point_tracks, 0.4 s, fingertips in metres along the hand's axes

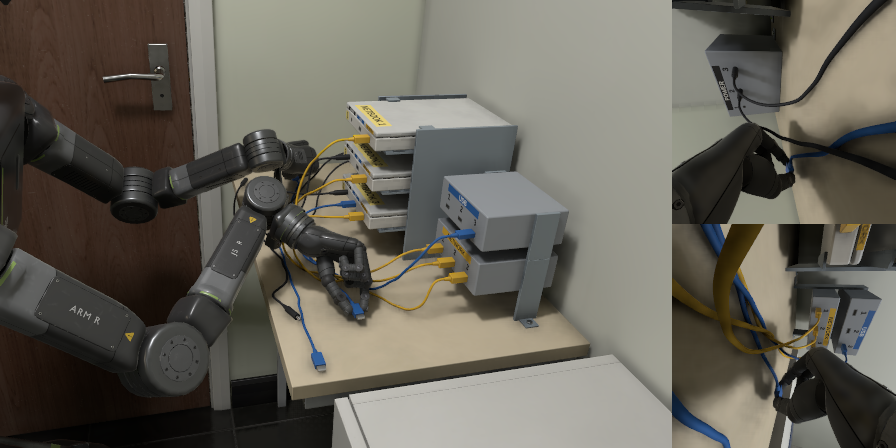R 30 128 965, 27 89 -37, 95 -18 26, 3, tips 13 34 125, 16 60 126, 7 44 66, -10 40 58, -21 41 53. L -95 -113 1420, -26 19 94, -93 20 -30, 3, tips 14 -34 125, 15 -60 127, 7 -44 68, -10 -40 60, -21 -40 54. Base. Camera 576, 4 -89 -46
0: (333.8, 235.6, 1.009)
1: (347.2, 305.1, 0.962)
2: (360.7, 302.0, 0.968)
3 thumb: (0.013, 0.034, 0.125)
4 index: (0.016, 0.060, 0.126)
5 middle: (0.007, 0.044, 0.066)
6 ring: (-0.010, 0.040, 0.058)
7 little: (-0.021, 0.041, 0.053)
10: (305.6, 159.6, 1.307)
11: (289.7, 175.5, 1.417)
12: (299.0, 173.8, 1.424)
13 thumb: (0.014, -0.034, 0.125)
14 index: (0.015, -0.060, 0.127)
15 middle: (0.007, -0.044, 0.068)
16 ring: (-0.010, -0.040, 0.060)
17 little: (-0.021, -0.040, 0.054)
base: (0.000, 0.000, 0.000)

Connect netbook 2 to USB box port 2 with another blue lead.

0: (334.0, 234.1, 1.008)
1: (348.1, 303.5, 0.961)
2: (360.0, 300.8, 0.966)
3 thumb: (0.014, 0.042, 0.124)
4 index: (0.016, 0.052, 0.124)
6 ring: (-0.010, 0.042, 0.059)
10: (305.6, 158.1, 1.306)
11: (290.2, 174.1, 1.416)
12: (298.4, 172.6, 1.422)
13 thumb: (0.015, -0.043, 0.123)
14 index: (0.017, -0.049, 0.123)
16 ring: (-0.010, -0.042, 0.060)
